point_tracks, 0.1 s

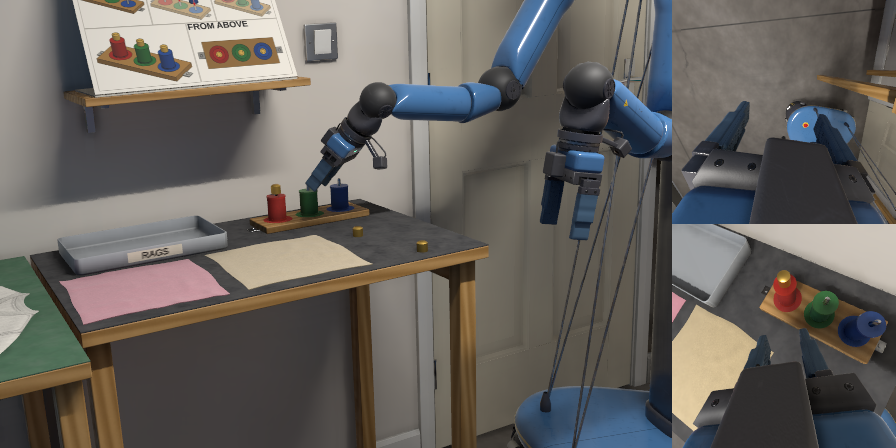R -37 -93 1790, -55 70 45, 40 -25 88, 44. L 370 0 1349, -12 97 22, -21 -24 95, 94. Base. Camera 474, -5 -97 -25
0: (348.7, 138.0, 1.736)
1: (311.4, 182.8, 1.762)
2: (323.8, 176.8, 1.818)
10: (576.1, 150.2, 1.323)
11: (547.0, 215.3, 1.403)
12: (580.1, 232.0, 1.295)
base: (0.000, 0.000, 0.000)

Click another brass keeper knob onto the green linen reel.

0: (365.5, 147.7, 1.705)
1: (327.7, 192.3, 1.740)
2: (342.7, 186.0, 1.793)
